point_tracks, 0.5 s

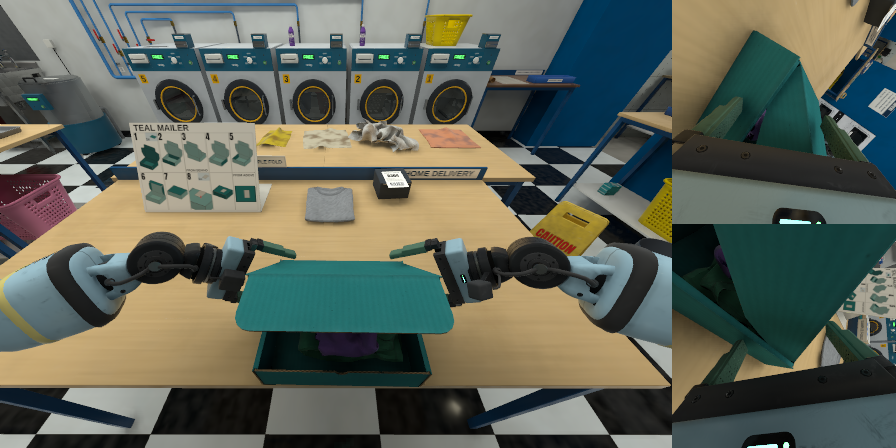R 150 114 470, -78 26 56, -45 -87 -22, 110. L -125 113 479, 78 29 55, 48 -85 -23, 110. Base. Head 0 42. Camera 515, 0 -74 -67
0: (470.7, 268.5, 0.402)
1: (417.8, 301.6, 0.484)
2: (394.2, 251.2, 0.456)
10: (216.5, 265.5, 0.413)
11: (289.8, 251.1, 0.464)
12: (264.3, 299.4, 0.494)
base: (0.000, 0.000, 0.000)
head: (-0.001, 0.734)

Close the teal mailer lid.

0: (462.0, 255.5, 0.425)
1: (412.2, 288.7, 0.507)
2: (390.3, 239.6, 0.478)
10: (224.7, 250.9, 0.439)
11: (293.1, 238.0, 0.490)
12: (269.5, 285.0, 0.520)
